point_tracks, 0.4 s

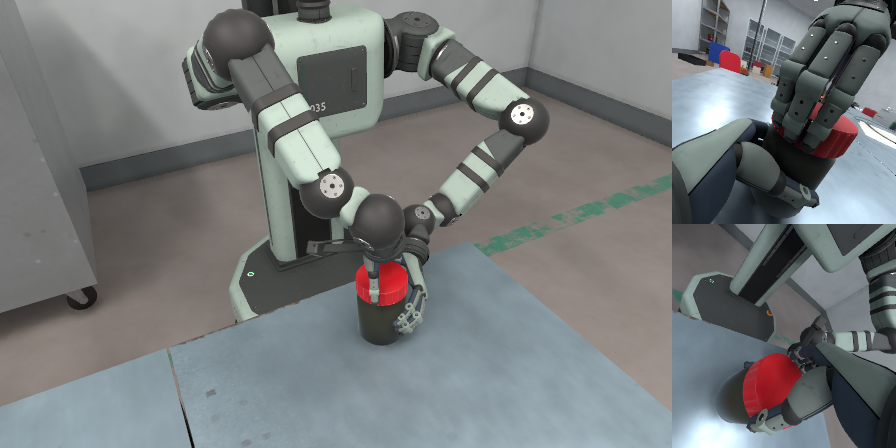R 70 89 807, 5 83 55, 23 -55 80, 75, tips 13 -6 104, 18 82 105, 4 82 105, -10 79 102. L 77 143 842, -74 63 -25, -60 -44 67, 72, tips 12 5 105, 18 -80 105, 3 -81 106, -10 -81 102. Camera 650, -4 -82 -57
0: (377.9, 215.7, 0.740)
1: (373.6, 298.5, 0.768)
2: (382.9, 260.4, 0.845)
3: (0.013, -0.006, 0.104)
4: (0.018, 0.082, 0.105)
5: (0.004, 0.082, 0.105)
6: (-0.010, 0.079, 0.102)
10: (430.8, 261.9, 0.871)
11: (363.6, 293.5, 0.873)
12: (400.2, 324.3, 0.811)
13: (0.012, 0.005, 0.105)
14: (0.018, -0.080, 0.105)
15: (0.003, -0.081, 0.106)
16: (-0.010, -0.081, 0.102)

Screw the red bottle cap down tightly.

0: (379.9, 217.5, 0.741)
1: (360.7, 290.9, 0.789)
2: (399.1, 269.5, 0.827)
3: (0.014, 0.031, 0.106)
4: (0.017, 0.055, 0.104)
5: (0.004, 0.064, 0.104)
6: (-0.010, 0.073, 0.102)
10: (430.7, 262.0, 0.871)
11: (366.3, 296.0, 0.868)
12: (396.9, 321.8, 0.816)
13: (0.012, -0.027, 0.106)
14: (0.017, -0.058, 0.105)
15: (0.004, -0.070, 0.106)
16: (-0.010, -0.075, 0.103)
